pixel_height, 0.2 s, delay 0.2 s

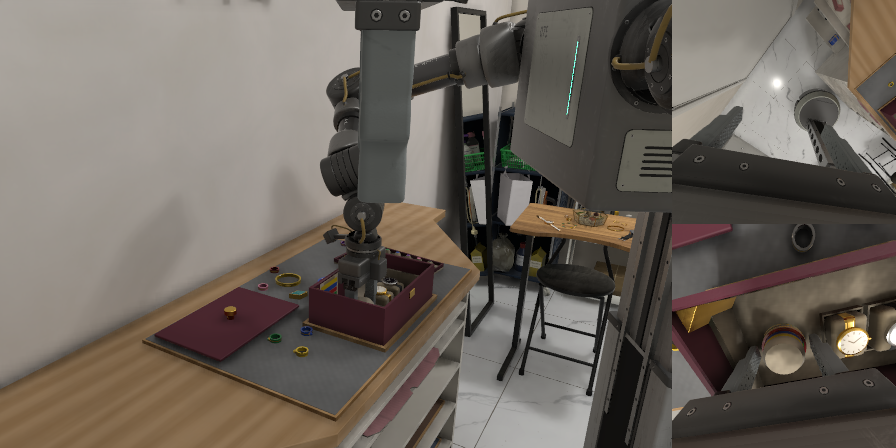R 58 514 981, 0 100 0, 51 0 86, 68. L 24 60 303, 0 100 0, 4 0 100, 110. Base. Camera 552, 1 32 95, 100 -2 0

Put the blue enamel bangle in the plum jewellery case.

R359283090 L377148492 B500500500
